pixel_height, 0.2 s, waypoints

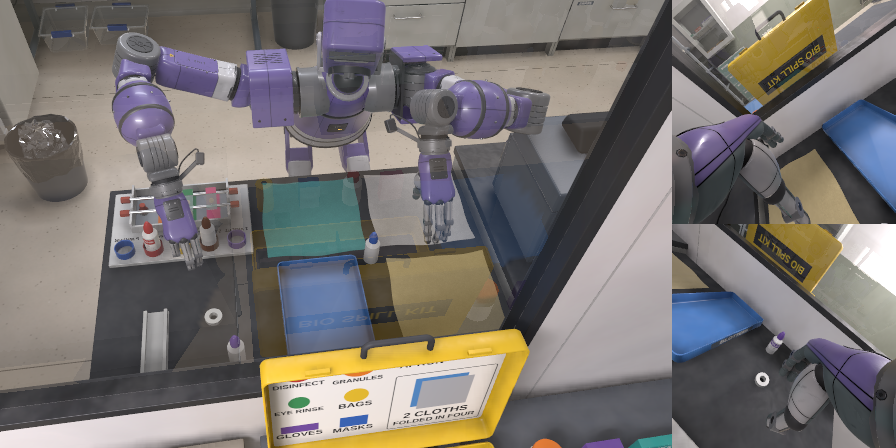R -264 1023 776, 1 100 -2, 36 -3 -93, 56, tips 15 11 125, 24 82 126, 6 82 126, -10 40 66. L 222 907 794, 0 100 0, -16 0 99, 96, tips 15 12 123, 21 -106 124, 4 -106 125, -13 -107 122. Base. Camera 1169, 4 76 64, 100 -5 0

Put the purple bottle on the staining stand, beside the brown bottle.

R198271147498504498501t500500500i500500500m500500500r500500500 L423215262 B501500500
